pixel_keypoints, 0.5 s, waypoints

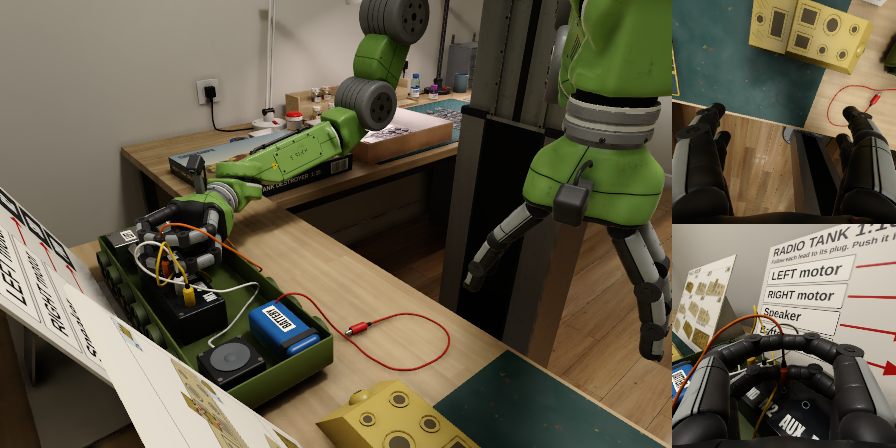R -221 41 583, -22 45 -87, -98 -9 20, 0, tips 19 -6 130, 18 4 130, -18 10 129, -18 -10 129. L 202 67 418, 0 89 46, -78 -28 55, 126, tips 18 74 147, 18 -74 147, -18 -74 147, -18 74 147. Base. Camera 420, 0 -89 -46

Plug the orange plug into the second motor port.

R369487501333551502319548502t499520483i500471473m500472477r500528478 L755424500 B500500500
